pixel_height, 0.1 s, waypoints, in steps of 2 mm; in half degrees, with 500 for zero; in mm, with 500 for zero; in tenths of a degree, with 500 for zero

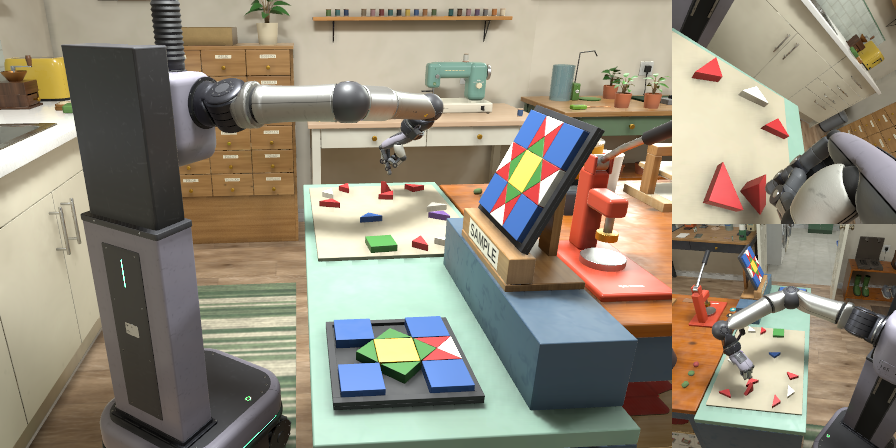R 145 390 1417, 0 100 -1, -86 0 51, 0, tips 18 37 68, 14 40 105, 5 36 62, -8 34 56. Base. Camera 1269, 0 36 93, 100 0 0

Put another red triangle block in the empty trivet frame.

R390173436500499500500t499500500i500501500m500500500r500500500 B500500500
